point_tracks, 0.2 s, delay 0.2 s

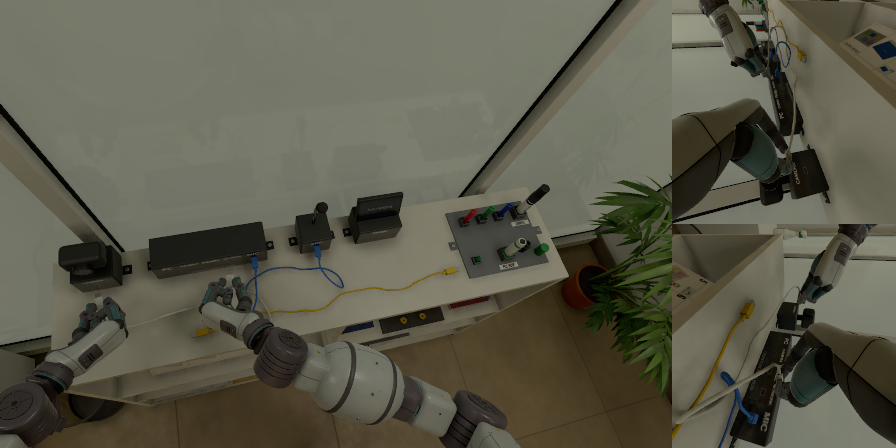R -245 137 975, -11 -57 82, -98 -5 -17, 2, tips 21 42 153, 25 73 155, 8 56 78. L -507 179 918, -43 -51 75, -89 37 -25, 2, tips 21 -42 153, 24 -74 155, 9 -56 78. Camera 1054, 13 -43 -90
0: (222.3, 322.8, 0.877)
1: (232.8, 283.0, 0.977)
2: (222.9, 282.8, 0.973)
3: (0.021, 0.042, 0.153)
4: (0.025, 0.073, 0.155)
5: (0.008, 0.056, 0.078)
10: (99.9, 346.7, 0.829)
11: (93.6, 308.3, 0.915)
12: (104.3, 303.9, 0.921)
13: (0.021, -0.042, 0.153)
14: (0.024, -0.074, 0.155)
15: (0.009, -0.056, 0.078)

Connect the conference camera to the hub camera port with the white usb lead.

0: (197.9, 325.3, 0.876)
1: (201.6, 285.5, 0.973)
2: (192.4, 286.8, 0.968)
3: (0.026, 0.065, 0.145)
4: (0.028, 0.049, 0.146)
10: (81.0, 348.4, 0.831)
11: (86.5, 306.2, 0.924)
12: (96.3, 303.9, 0.928)
13: (0.023, -0.053, 0.150)
14: (0.026, -0.062, 0.152)
15: (0.009, -0.056, 0.079)
